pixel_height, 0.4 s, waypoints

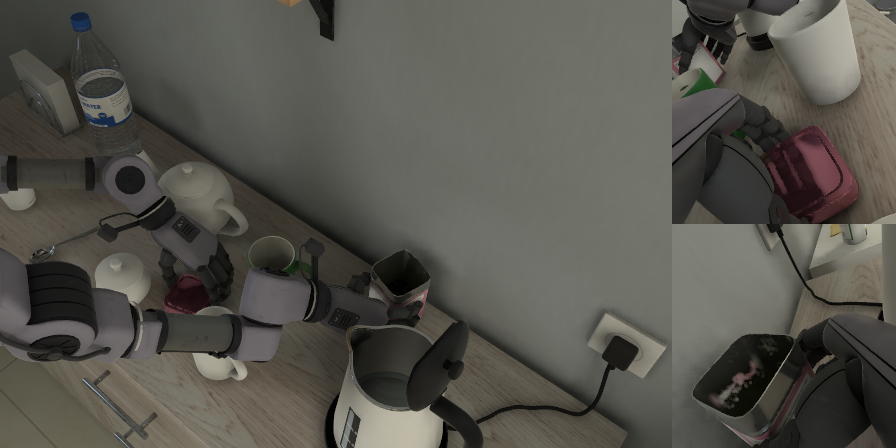R 102 898 622, 53 51 68, 75 9 -66, 70, tips 15 6 124, 25 92 125, 5 91 125, -15 89 122, -36 84 110. L -230 947 659, -1 99 -15, -92 5 40, 76, tips 15 -3 125, 25 -94 126, 5 -93 125, -15 -89 122, -37 -88 109. Base. Camera 964, 1 76 65, 100 -1 0

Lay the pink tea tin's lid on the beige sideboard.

R391292066500500500502t500499500i500501500m500501500r500501500l500501500 L193289018500500500502t500501500i500499500m500499500r500499500l500500501
